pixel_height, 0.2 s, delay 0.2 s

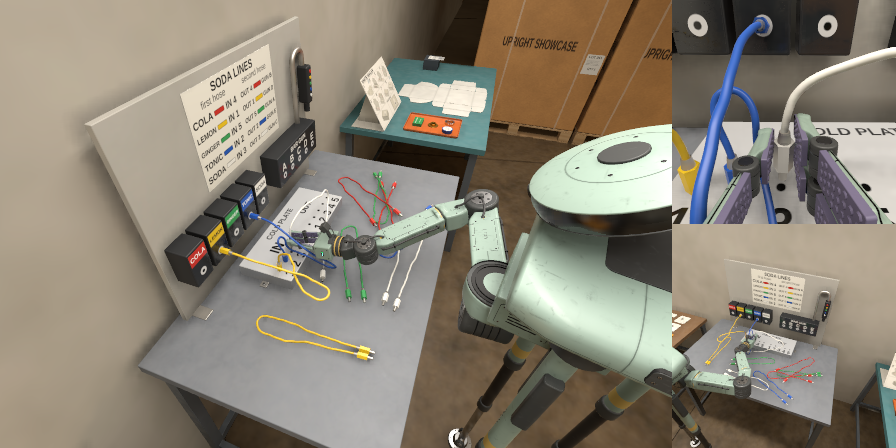R -145 812 840, -92 16 35, 36 0 93, 16. Base. Camera 915, -1 66 75, 100 1 0

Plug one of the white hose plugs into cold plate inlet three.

R292239104500500500484 B500500500
